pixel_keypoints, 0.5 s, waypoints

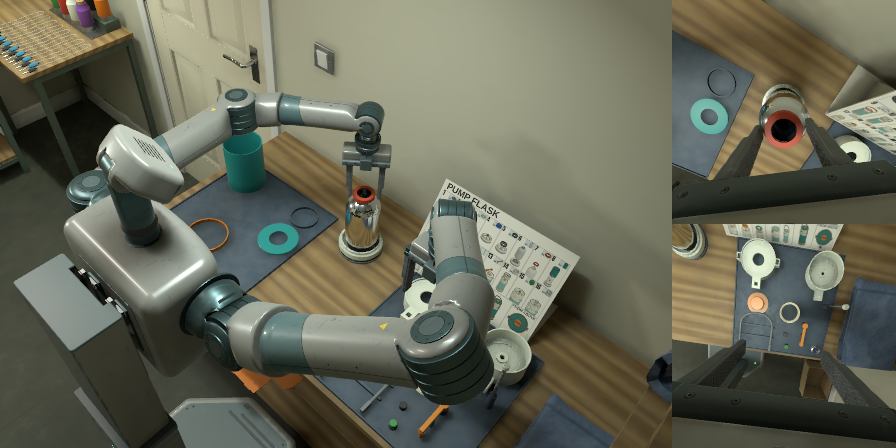R 204 168 1216, -2 68 73, 72 51 -46, 128. L 81 -90 1654, -1 68 73, 100 8 -6, 73. Base. Camera 1393, 1 -68 -73

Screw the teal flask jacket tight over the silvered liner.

R602565499568588499624648499 L529396491545447491509443492 B500500500
